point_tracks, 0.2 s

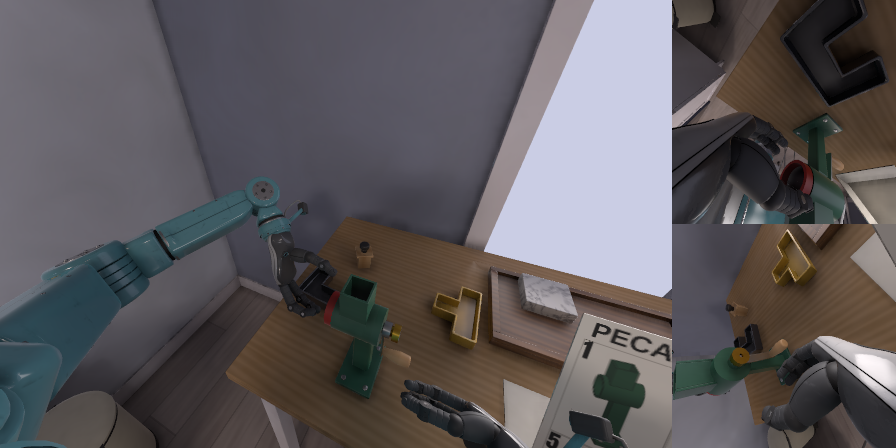R 109 245 369, -90 -25 35, 27 31 91, 42, tips 15 18 124, 21 75 125, 4 75 125. L -29 127 498, 81 45 -36, 40 -89 -22, 70, tips 15 -4 125, 22 -90 126, 4 -89 125. Base. Head 27 36. Camera 543, 0 -81 -58
0: (507.5, 441.2, 0.327)
1: (411.6, 402.5, 0.341)
2: (411.5, 389.7, 0.397)
3: (0.015, 0.018, 0.124)
4: (0.021, 0.075, 0.125)
5: (0.004, 0.075, 0.125)
10: (274.5, 257.6, 0.541)
11: (329.4, 269.1, 0.487)
12: (311.2, 308.3, 0.508)
13: (0.015, -0.004, 0.125)
14: (0.022, -0.090, 0.126)
15: (0.004, -0.089, 0.125)
base: (0.000, 0.000, 0.000)
head: (0.467, 0.621)

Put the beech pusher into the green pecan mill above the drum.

0: (507.3, 440.5, 0.328)
1: (411.6, 402.2, 0.341)
2: (411.4, 389.5, 0.398)
3: (0.015, 0.017, 0.124)
4: (0.021, 0.074, 0.126)
10: (279.7, 249.5, 0.549)
11: (331.7, 266.2, 0.489)
12: (314.1, 300.9, 0.524)
14: (0.022, -0.091, 0.126)
15: (0.004, -0.090, 0.125)
